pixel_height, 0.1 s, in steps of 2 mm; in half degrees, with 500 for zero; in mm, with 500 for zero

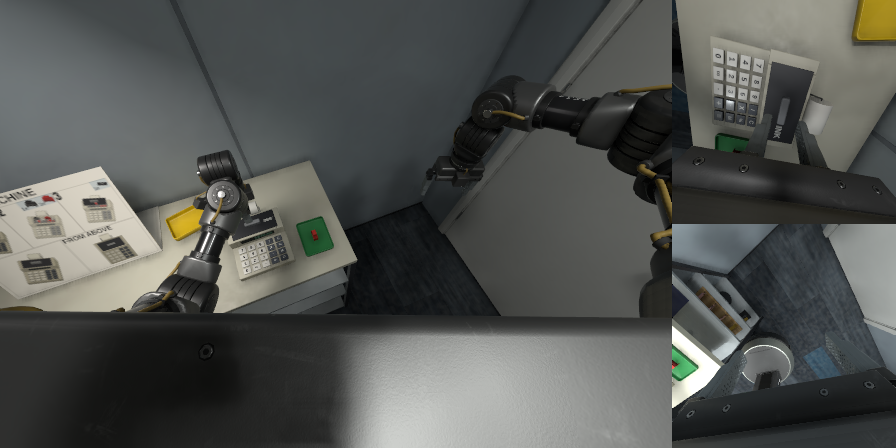R 316 613 442, 0 100 0, 100 0 -1, 110. L -272 671 398, 0 100 0, -37 0 93, 34. Camera 1603, 0 88 48, 100 0 0

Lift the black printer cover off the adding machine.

R443190495 L248217453500500500500
